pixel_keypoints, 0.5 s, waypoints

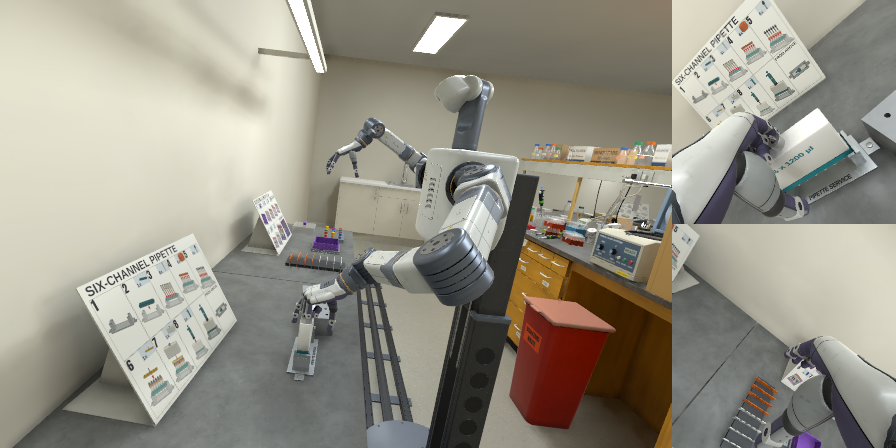R 28 -211 1425, -12 97 22, -99 -12 -4, 96, tips 15 -12 123, 21 106 124, 4 106 125, -13 107 122, -28 104 102. L -62 259 906, -24 95 21, 97 24 2, 55, tips 15 1 124, 15 -94 126, 6 -44 71, -10 -40 66, -21 -39 60. Base. Camera 565, 12 -97 -22

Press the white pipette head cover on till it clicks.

R509379499519425499491420499 L486573496490640497465632497t500500500i500500500m500500507r500500500l500500500 B500500500
